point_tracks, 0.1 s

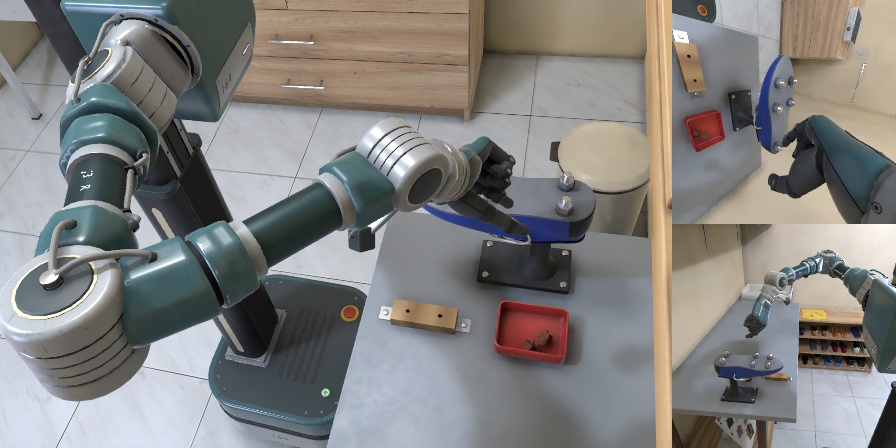R 212 -13 775, 82 47 33, -3 -54 84, 29, tips 15 16 125, 15 78 125, 7 44 74, -10 41 64, -22 40 58. Base. Camera 896, -16 -60 -78
0: (433.2, 163.6, 0.736)
1: (514.9, 223.6, 0.754)
2: (504.5, 202.1, 0.796)
3: (0.015, 0.016, 0.125)
4: (0.015, 0.078, 0.125)
5: (0.007, 0.044, 0.074)
6: (-0.010, 0.041, 0.064)
7: (-0.022, 0.040, 0.058)
base: (0.000, 0.000, 0.000)

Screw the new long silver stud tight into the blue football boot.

0: (401.1, 179.4, 0.734)
1: (489.8, 236.6, 0.738)
2: (479.3, 220.6, 0.784)
3: (0.015, 0.017, 0.125)
6: (-0.010, 0.041, 0.066)
